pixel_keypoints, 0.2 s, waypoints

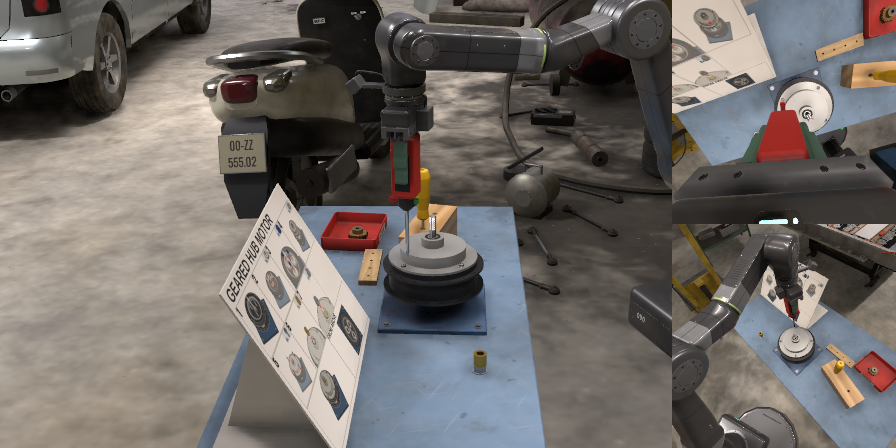R 117 -88 1571, 5 92 38, 36 -38 86, 42. Base. Camera 806, -4 -92 -38

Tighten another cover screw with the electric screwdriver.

R584307495580420498589405492 B500500500
